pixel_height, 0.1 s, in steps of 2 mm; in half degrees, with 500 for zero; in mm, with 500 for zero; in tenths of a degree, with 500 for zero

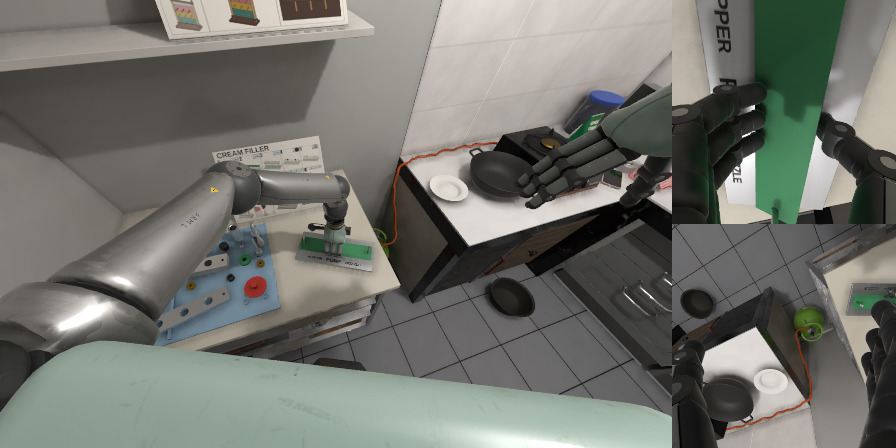R 376 247 244, 0 100 0, -99 0 10, 126, tips 0 -75 145, 23 74 147, 0 74 147, -23 74 147. L -3 749 449, 0 100 -2, 18 2 98, 36, tips 0 31 145, 23 -22 145, 0 -22 145, -23 -23 145. Base. Camera 1608, 0 80 60, 100 0 0

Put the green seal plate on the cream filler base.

R580192680500500500500t500500500i500500500m500500500r500500500 L335247427502500500499t500497499i500497500m500497500r500497500 B500500500
